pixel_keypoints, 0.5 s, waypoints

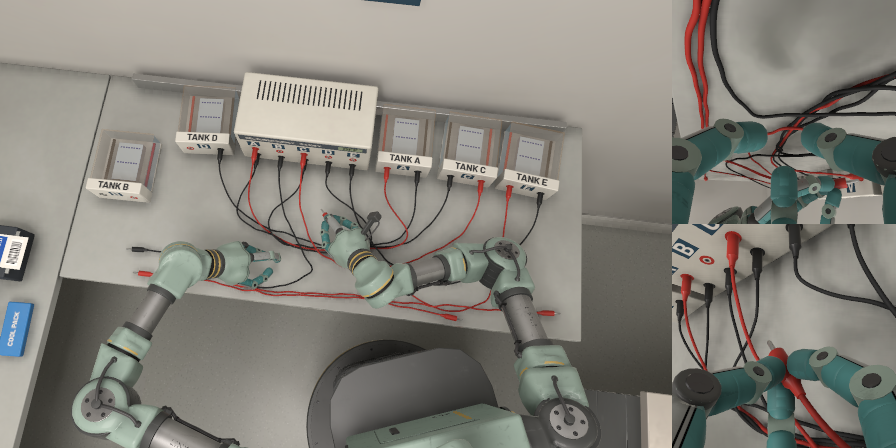R -14 -5 1201, -42 -53 73, 37 64 68, 5, tips 0 -8 146, 12 4 147, -10 4 147. L -155 87 1185, 62 3 78, -58 -65 49, 26, tips 0 21 146, 18 -10 147, -18 -10 147. Base. Camera 1242, 0 -25 -97

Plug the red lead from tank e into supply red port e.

R512502519510440511510448508t500511494i482492490m517492490 L381580482417564485430588482i500500500m500500500 B500500500
